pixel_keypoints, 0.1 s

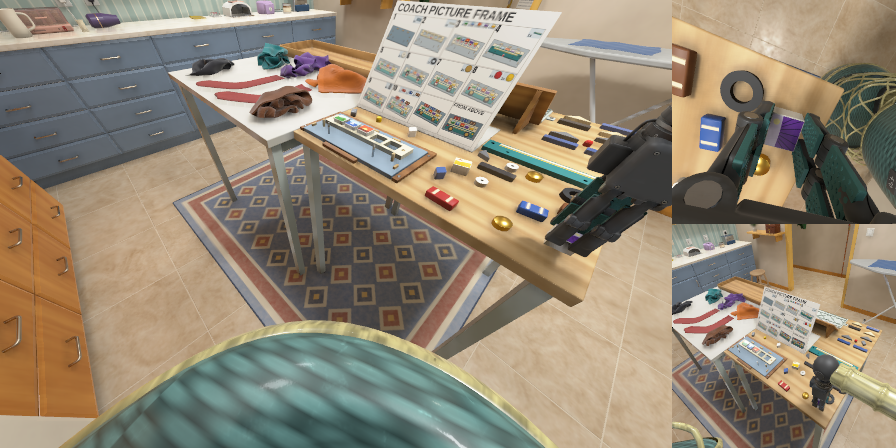R 361 10 338, 0 67 74, -67 55 -50, 32. Base. Camera 1135, 0 -67 -74

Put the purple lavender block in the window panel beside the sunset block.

R829360454740474445738485490
